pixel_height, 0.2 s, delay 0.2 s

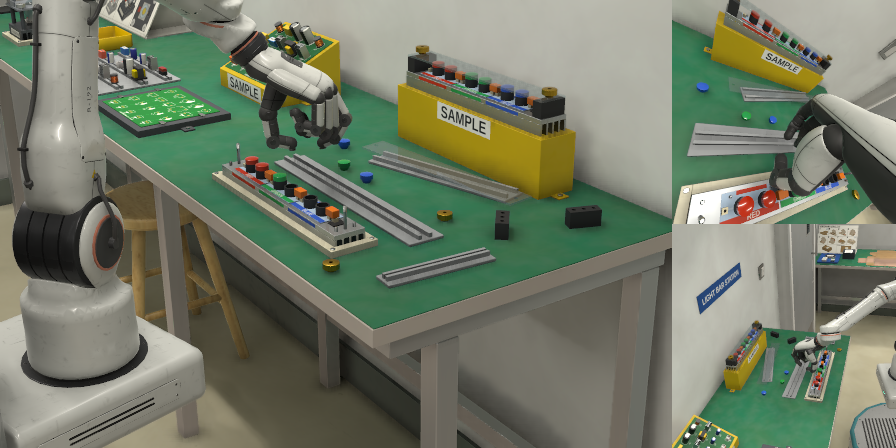R -65 616 1754, 3 100 -1, 100 -3 0, 17, tips 24 40 154, 24 94 156, 9 62 105, -14 57 94, -31 55 84. Base. Camera 688, -1 39 92, 100 3 0

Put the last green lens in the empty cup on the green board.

R321148060500534499500t500501500i500499500m500500500r500500500l500501500 B500500500
